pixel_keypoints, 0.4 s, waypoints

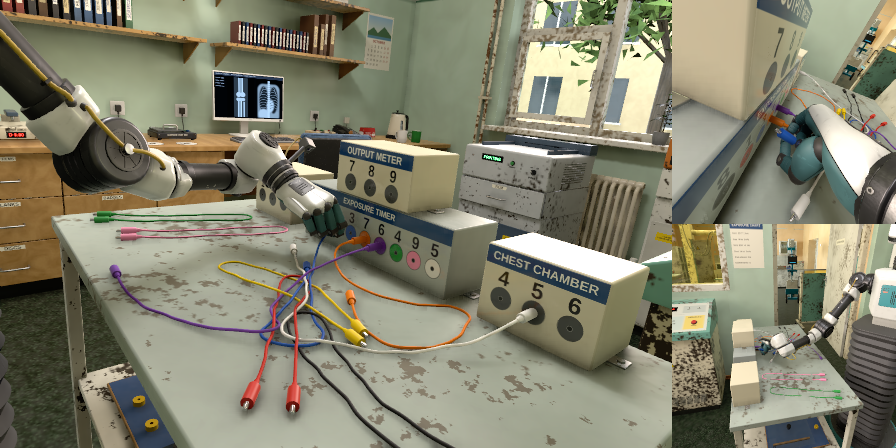R -4 30 889, 35 87 34, 64 4 -77, 0, tips 17 42 104, 20 50 106, 6 45 63, -10 43 56, -22 42 51. Base. Camera 1109, 8 -96 -27

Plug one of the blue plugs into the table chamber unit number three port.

R474444504494526502500528502t504521485i505479483m500500500r500500500l500500499 B500500500
